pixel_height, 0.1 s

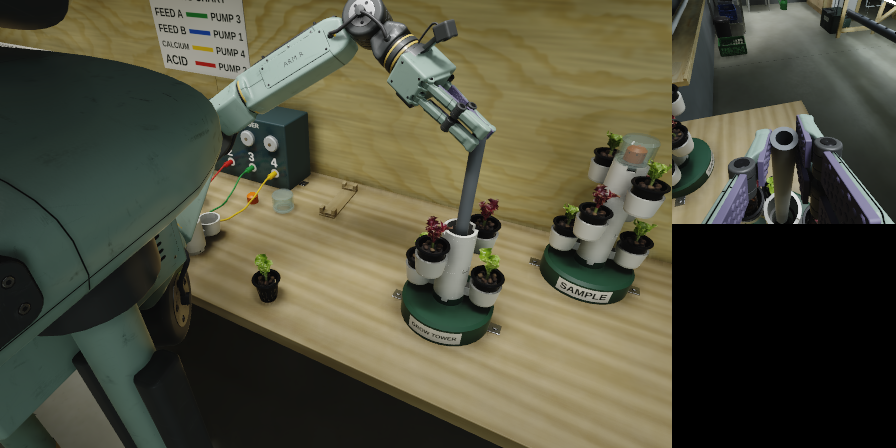R 204 234 574, 62 49 -61, -70 -1 -72, 20. Base. Camera 606, 0 57 82, 100 1 0

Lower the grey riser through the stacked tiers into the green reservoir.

R472153334500500500480 B500500500
